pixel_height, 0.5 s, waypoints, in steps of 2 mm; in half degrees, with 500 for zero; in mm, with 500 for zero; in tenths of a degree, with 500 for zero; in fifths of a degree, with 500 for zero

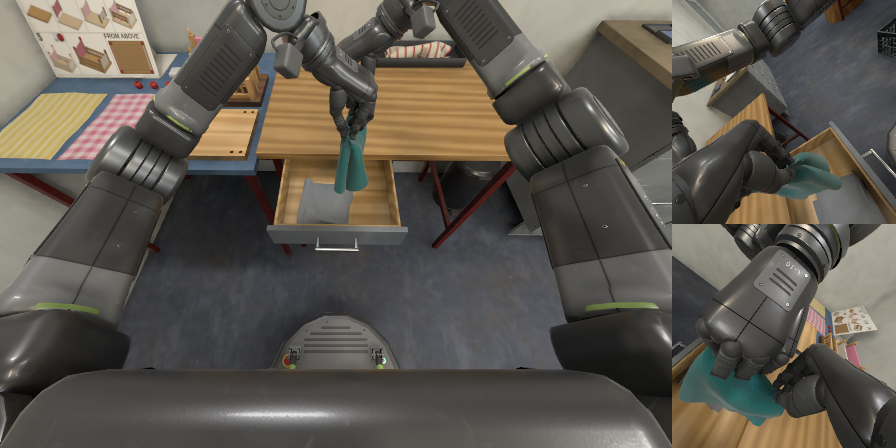R 32 296 473, -2 100 2, -100 -2 5, 0, tips 15 37 124, 23 50 126, 4 49 126, -13 47 122, -28 49 110. L 31 296 373, 1 100 3, -100 1 -3, 0, tips 14 -33 125, 22 -48 125, 4 -50 126, -13 -47 122, -28 -48 109. Base. Head 0 54. Camera 1288, 0 87 49, 100 0 0

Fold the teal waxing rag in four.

R359106492t501515495i498491497m501496498r500501500l500500500 L361138492500500500499t502480493i499507497m500504498r500500500l500499500 B500500500
